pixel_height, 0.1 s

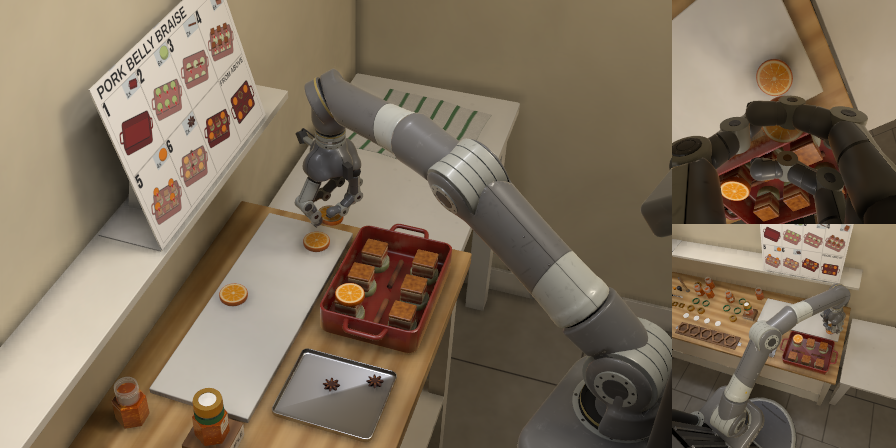R -25 1258 1531, -1 100 1, 80 0 60, 47, tips 0 -36 175, 30 -21 141, 0 34 178, -30 -21 141. Base. Camera 1376, -1 65 76, 100 1 0

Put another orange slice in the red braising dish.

R351216117499501499485t500504499i500500500m500494499r500500500 B500500500
